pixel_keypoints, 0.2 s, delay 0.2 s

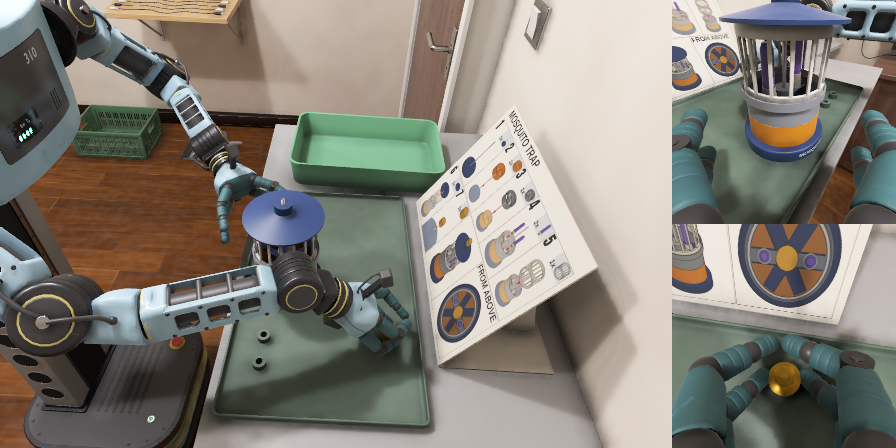R 104 173 759, 73 41 54, 15 68 -72, 1, tips 18 -12 127, 19 6 126, -19 20 131, -19 -20 130. L -146 -10 856, 54 72 -42, -82 36 -44, 112, tips 19 72 127, 19 -72 128, -19 -71 128, -19 72 128. Base. Camera 673, 4 -73 -68

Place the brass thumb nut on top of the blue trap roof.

R510618500559645498562657502t500500500i500500500m500485494r500514495 L397435504393517504454479503t500500500i500500500m500500500r500500500 B500500500
